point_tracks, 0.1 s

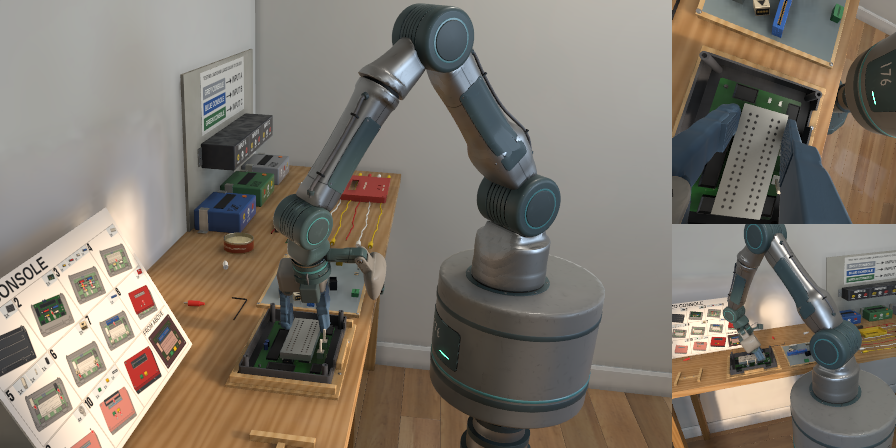R -29 186 1268, 10 77 64, 99 0 -16, 54. Base. Camera 660, 4 -94 -35
0: (311.6, 276.0, 1.191)
1: (300.4, 320.9, 1.273)
2: (338.7, 321.9, 1.262)
base: (0.000, 0.000, 0.000)

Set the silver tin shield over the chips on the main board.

0: (311.5, 280.2, 1.196)
1: (302.1, 324.8, 1.277)
2: (335.9, 325.8, 1.267)
